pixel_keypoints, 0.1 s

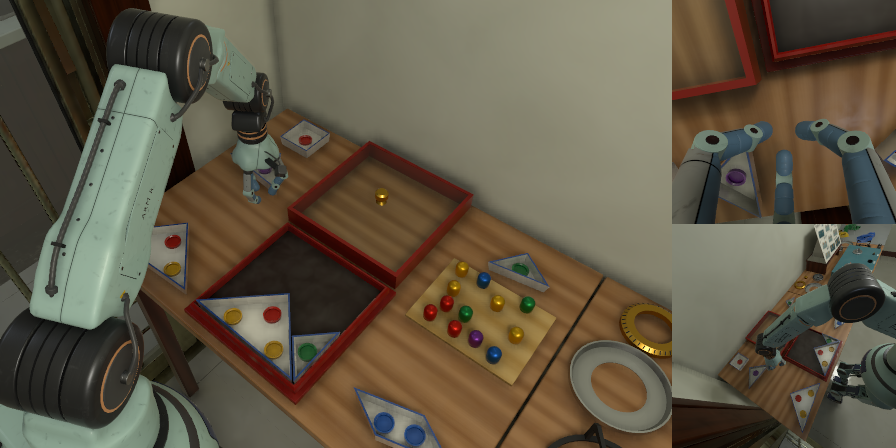R -163 -72 1198, 1 69 72, -98 14 -11, 28, tips 0 -22 146, 19 11 146, -19 11 146. Base. Camera 920, -1 -66 -75

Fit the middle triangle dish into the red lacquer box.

R412360533430418536408429527t500499500i500500500m499501500 B500500500
